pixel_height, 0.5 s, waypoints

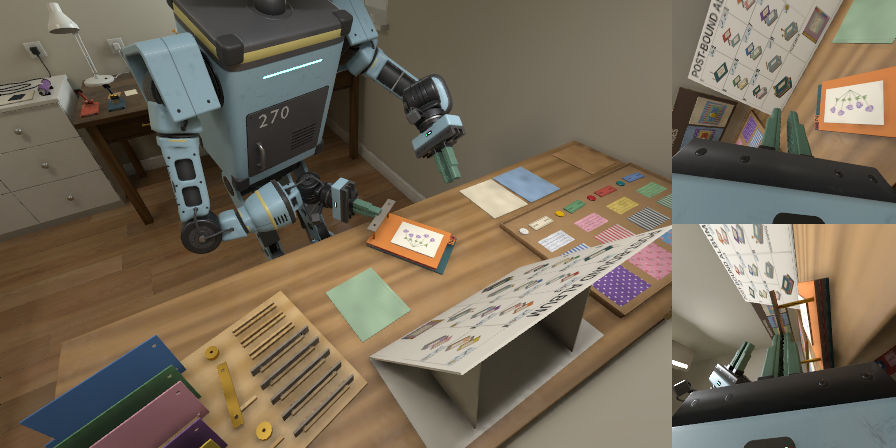R 84 538 605, 84 0 -54, 0 100 0, 3. L 245 417 588, 24 54 -81, -51 78 37, 10. Base. Camera 600, -2 69 73, 100 3 0

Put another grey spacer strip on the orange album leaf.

R375215053500500500497 B500500500
